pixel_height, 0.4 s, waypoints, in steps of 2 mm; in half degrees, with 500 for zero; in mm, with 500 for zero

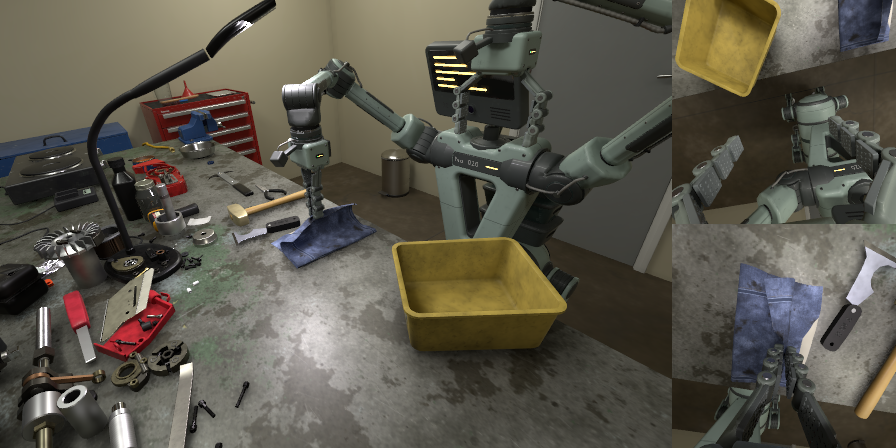R -75 349 690, 0 100 0, -58 0 81, 5. L 258 185 589, 0 100 0, -60 0 80, 116. Camera 1316, -4 49 87, 100 8 0

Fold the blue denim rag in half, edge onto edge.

R314213474500502500495 L491138566
